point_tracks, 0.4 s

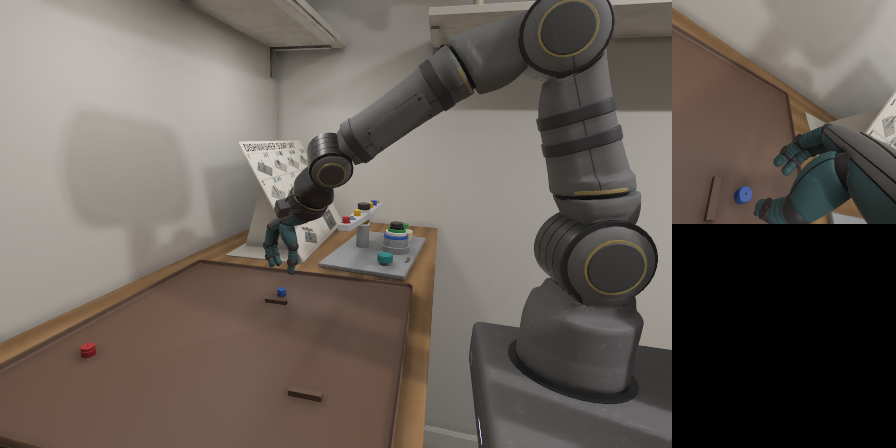R -94 70 658, -3 97 24, -66 -20 73, 36, tips 13 15 105, 20 64 105, 6 64 106. Base. Camera 283, 3 -97 -23
0: (281.5, 195.7, 0.629)
1: (290.8, 267.3, 0.638)
2: (273.4, 258.5, 0.678)
3: (0.013, 0.015, 0.105)
4: (0.020, 0.064, 0.105)
5: (0.006, 0.064, 0.106)
base: (0.000, 0.000, 0.000)

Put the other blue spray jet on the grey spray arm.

0: (281.0, 205.1, 0.625)
1: (290.3, 277.1, 0.632)
2: (273.0, 267.8, 0.673)
